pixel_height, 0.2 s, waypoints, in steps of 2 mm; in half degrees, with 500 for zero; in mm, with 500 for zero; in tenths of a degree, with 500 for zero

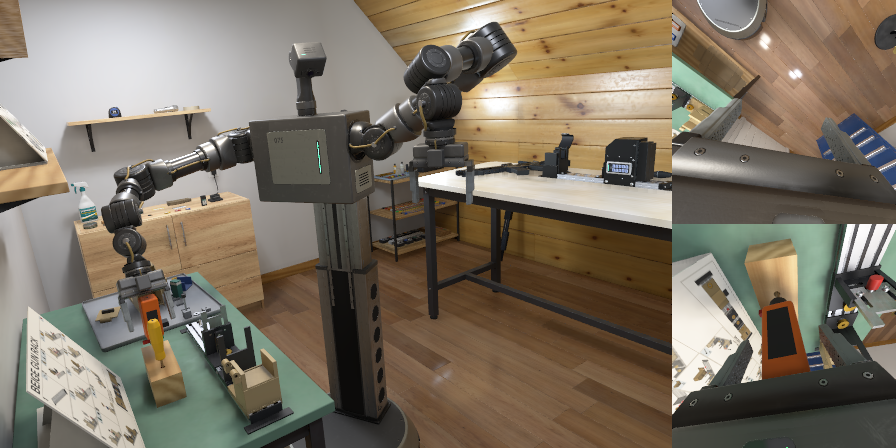R -520 513 1080, 24 90 -37, 83 1 56, 91. L 215 246 1018, 0 100 0, 88 0 -47, 110. Base. Camera 1527, -2 27 96, 100 9 0

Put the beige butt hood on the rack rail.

R151320507500500500513 L441197641
